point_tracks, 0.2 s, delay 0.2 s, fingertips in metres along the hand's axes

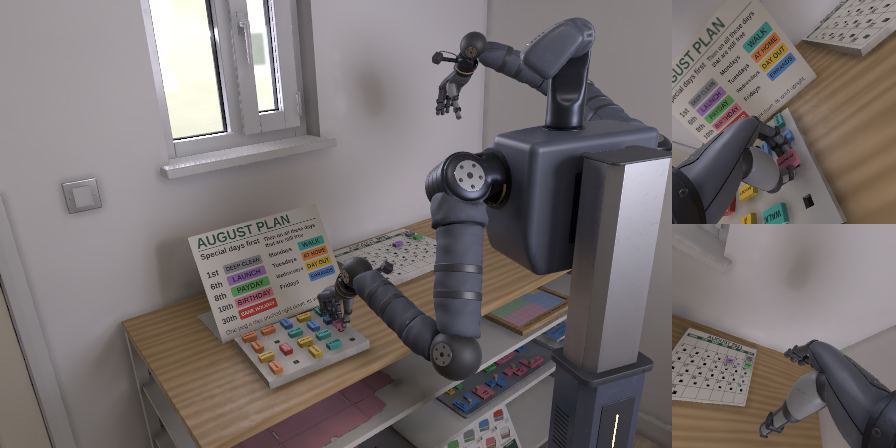R 347 -340 1549, 6 94 34, -29 -31 91, 96, tips 15 -12 123, 21 106 124, 4 106 125, -13 107 122, -28 104 102. L 12 254 1328, 3 92 39, 53 32 -79, 17, tips 15 -31 124, 23 -62 125, 6 -62 125, -9 -40 61, -21 -40 55. Base. Camera 745, -6 -94 -34
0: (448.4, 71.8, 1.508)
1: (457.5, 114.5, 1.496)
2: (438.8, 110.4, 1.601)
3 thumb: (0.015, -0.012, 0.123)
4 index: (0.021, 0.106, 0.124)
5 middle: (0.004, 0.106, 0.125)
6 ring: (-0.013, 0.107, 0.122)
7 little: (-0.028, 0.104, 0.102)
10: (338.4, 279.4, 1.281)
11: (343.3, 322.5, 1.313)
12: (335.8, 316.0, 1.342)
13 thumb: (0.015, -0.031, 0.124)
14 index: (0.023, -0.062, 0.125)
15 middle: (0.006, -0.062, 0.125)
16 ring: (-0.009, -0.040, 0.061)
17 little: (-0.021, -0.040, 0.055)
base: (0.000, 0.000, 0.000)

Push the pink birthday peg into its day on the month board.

0: (448.4, 71.8, 1.508)
1: (457.5, 114.5, 1.497)
2: (438.8, 110.4, 1.602)
10: (333.8, 257.9, 1.300)
11: (337.3, 299.7, 1.339)
12: (333.0, 296.1, 1.356)
13 thumb: (0.016, -0.045, 0.119)
14 index: (0.022, -0.055, 0.123)
15 middle: (0.006, -0.055, 0.122)
16 ring: (-0.009, -0.040, 0.058)
17 little: (-0.021, -0.041, 0.053)
